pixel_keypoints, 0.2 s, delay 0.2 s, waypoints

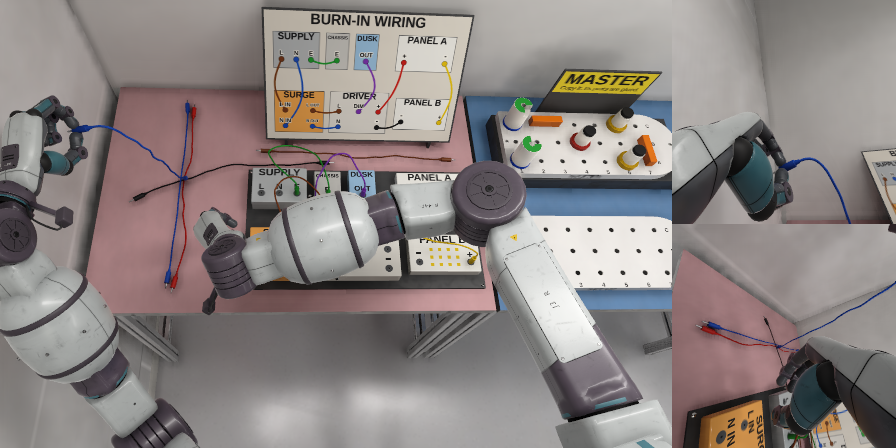R -219 25 1120, 27 3 96, -74 -64 23, 33, tips 21 31 153, 34 85 155, 9 85 155. L -455 -166 894, 22 -36 91, 28 92 29, 0, tips 24 -45 132, 27 -70 135, 9 -56 78. Base. Camera 1201, 7 -41 -91

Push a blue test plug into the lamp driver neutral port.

R372514500409528499391503500t500499500 L219357511271348510265326508t502490495i502510495m500500500 B500500500
